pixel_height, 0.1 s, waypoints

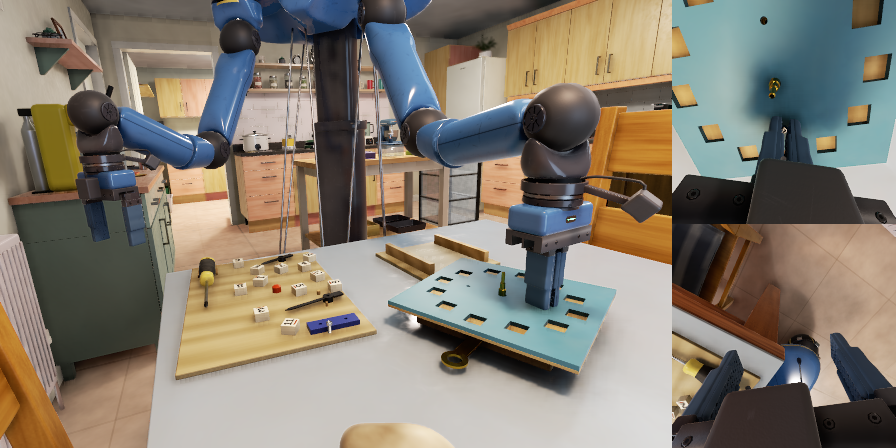R -420 164 651, 0 100 0, -91 0 42, 94. L 259 214 430, 0 100 0, 89 0 45, 7. Base. Camera 267, -1 24 97, 100 5 0

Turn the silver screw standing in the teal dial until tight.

R117235103499500500500 L540295052500499500508 B500500500
